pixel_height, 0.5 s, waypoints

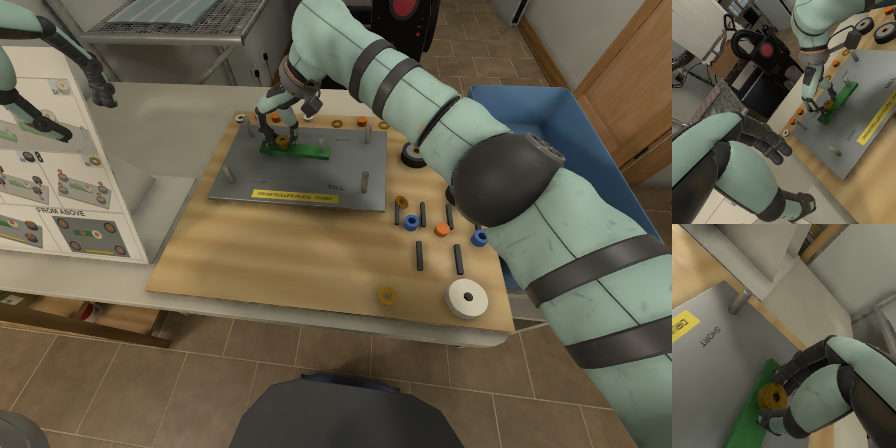R -116 333 399, 1 100 0, -97 1 25, 24, tips 13 20 105, 18 57 106, 4 56 106. L -260 151 228, 0 100 0, -29 0 -96, 42, tips 12 -12 104, 17 -66 105, 3 -67 105. Base. Head 7 42. Camera 393, -3 85 52, 100 3 0

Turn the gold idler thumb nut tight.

R281139060500611501481t501515496i499488496m500494498 L081111243500500500501t500500500i500501500 B500500500
